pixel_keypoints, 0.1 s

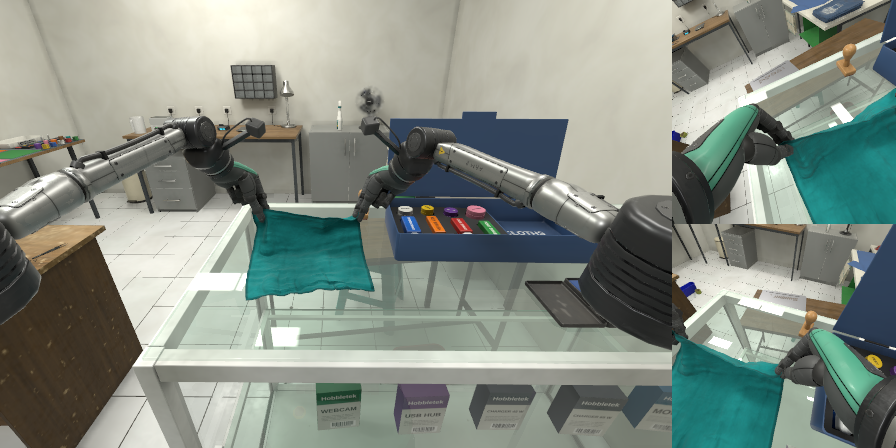R 47 -23 660, -50 80 34, 1 -38 92, 0, tips 7 45 124, 18 44 123, 6 46 63, -10 43 56, -22 42 51. L -162 -21 658, 31 88 36, -1 38 -92, 0, tips 15 -40 125, 24 -50 126, 7 -50 126, -10 -43 56, -22 -42 51. Base. Head 0 23. Camera 369, 0 -89 -46

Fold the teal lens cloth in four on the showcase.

R551411495521486496520480496t510520494i503485493m500499500r500500500l500500500 L400405492424486494426482494t501485495i497507497m499508496r500500500l500500501 B500500500
